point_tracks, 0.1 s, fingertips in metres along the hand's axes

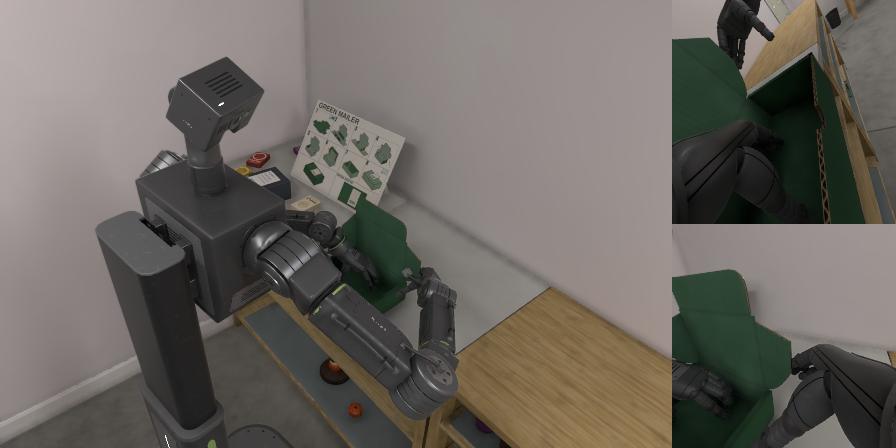R 193 152 1379, -49 27 83, 65 -52 55, 81, tips 13 -11 103, 18 88 105, 3 90 105, -11 90 103, -24 88 86. L 59 171 1525, 3 81 59, -95 -16 27, 81, tips 12 12 103, 18 -89 104, 3 -89 105, -10 -91 102, -24 -88 85. Base. Camera 1053, 0 -81 -59
0: (440.0, 272.9, 1.280)
1: (398.2, 293.2, 1.351)
2: (420.6, 270.8, 1.407)
3 thumb: (0.013, -0.011, 0.103)
4 index: (0.018, 0.088, 0.105)
5 middle: (0.003, 0.090, 0.105)
6 ring: (-0.011, 0.090, 0.103)
7 little: (-0.024, 0.088, 0.086)
10: (355.1, 250.3, 1.454)
11: (338.8, 279.5, 1.539)
12: (372.6, 286.2, 1.511)
13 thumb: (0.012, 0.012, 0.103)
14 index: (0.018, -0.089, 0.104)
15 middle: (0.003, -0.089, 0.105)
16 ring: (-0.010, -0.091, 0.102)
17 little: (-0.024, -0.088, 0.085)
base: (0.000, 0.000, 0.000)

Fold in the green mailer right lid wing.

0: (432.7, 277.4, 1.267)
1: (390.9, 297.7, 1.339)
2: (413.8, 274.9, 1.395)
3 thumb: (0.013, -0.010, 0.103)
4 index: (0.017, 0.090, 0.104)
10: (355.3, 252.8, 1.459)
11: (338.2, 281.5, 1.543)
12: (371.8, 288.7, 1.516)
13 thumb: (0.013, 0.010, 0.103)
14 index: (0.018, -0.089, 0.105)
15 middle: (0.004, -0.090, 0.106)
16 ring: (-0.010, -0.091, 0.101)
